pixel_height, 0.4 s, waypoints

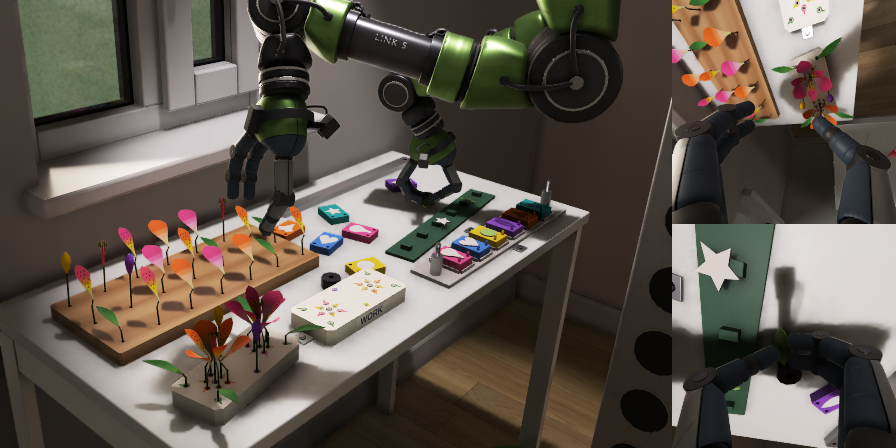R 199 591 1367, -3 100 1, -97 -3 25, 7, tips 0 -13 129, 12 12 131, -12 11 131. L -88 387 868, -27 96 5, 47 18 -87, 64, tips 0 41 146, 12 -40 147, -12 -40 147. Base. Camera 608, 2 43 90, 100 -4 0

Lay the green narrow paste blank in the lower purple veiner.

R426191041500499500493t500503499i500496498m500498499 L253204221500500500501t500499500i500500500m500500500 B500500500
